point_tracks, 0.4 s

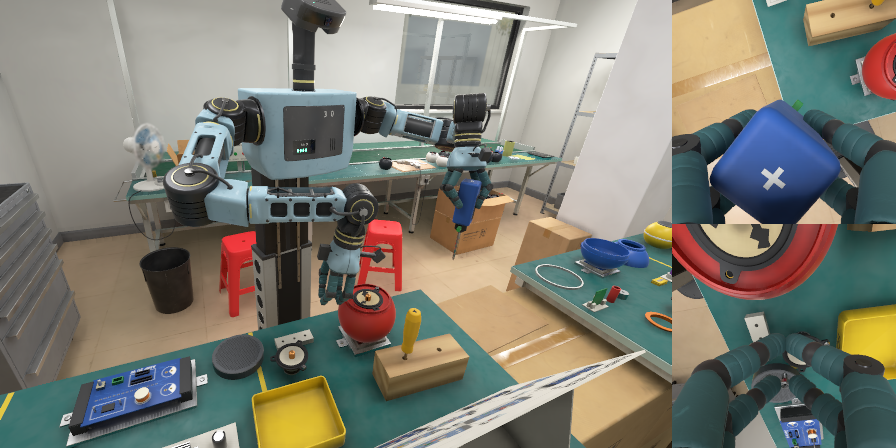R -10 159 711, -24 90 37, 23 43 -88, 0, tips 19 -5 130, 19 8 130, -19 11 131, -19 -10 131. L 315 -52 795, 1 99 17, -100 3 -9, 30, tips 19 21 129, 19 -24 130, -19 -15 129, -19 12 127. Base. Camera 614, 4 -90 -43
0: (344.1, 247.9, 0.666)
1: (329.3, 292.5, 0.719)
2: (331.2, 298.1, 0.702)
3: (0.019, -0.005, 0.130)
4: (0.019, 0.008, 0.130)
5: (-0.019, 0.011, 0.131)
6: (-0.019, -0.010, 0.131)
10: (465.9, 151.8, 0.775)
11: (453.5, 201.9, 0.793)
12: (472.9, 201.5, 0.797)
13: (0.019, 0.021, 0.129)
14: (0.019, -0.024, 0.130)
15: (-0.019, -0.015, 0.129)
16: (-0.019, 0.012, 0.127)
base: (0.000, 0.000, 0.000)

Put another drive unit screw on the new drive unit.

0: (322.2, 261.1, 0.698)
1: (310.0, 307.3, 0.738)
2: (316.1, 311.5, 0.726)
3: (0.019, -0.002, 0.129)
4: (0.019, 0.005, 0.129)
5: (-0.019, 0.006, 0.129)
6: (-0.019, -0.005, 0.129)
10: (465.7, 151.3, 0.775)
11: (456.3, 201.4, 0.793)
12: (469.9, 201.1, 0.796)
13: (0.018, -0.001, 0.120)
14: (0.019, 0.012, 0.112)
15: (-0.019, 0.011, 0.113)
16: (-0.019, -0.011, 0.113)
